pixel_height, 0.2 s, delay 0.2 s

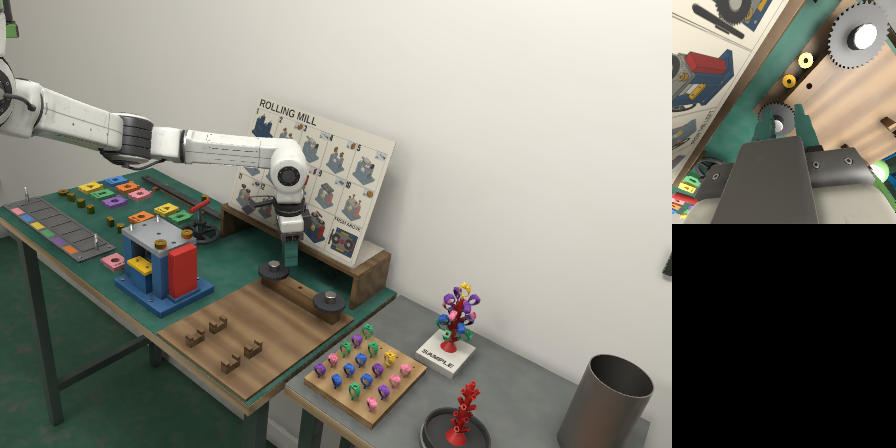R -31 634 1046, 9 99 8, 23 6 -97, 30. Base. Camera 741, 6 46 89, 99 -12 0

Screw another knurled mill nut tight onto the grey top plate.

R302268075497443493500 B500500500
